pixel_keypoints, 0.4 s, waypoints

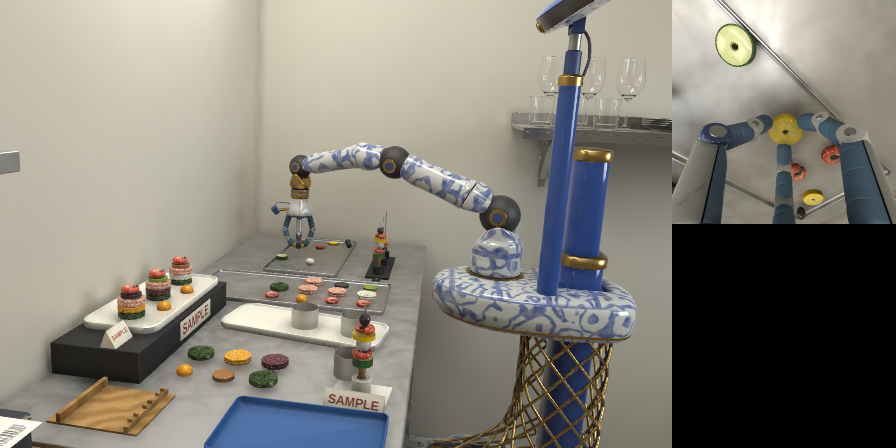R -123 61 1999, -4 98 19, -5 -20 98, 33, tips 0 -23 147, 22 13 146, -21 12 147. Base. Camera 498, 4 -98 -20

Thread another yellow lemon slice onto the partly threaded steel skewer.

R479444481478501485478497478t500505498i493496497m507496497
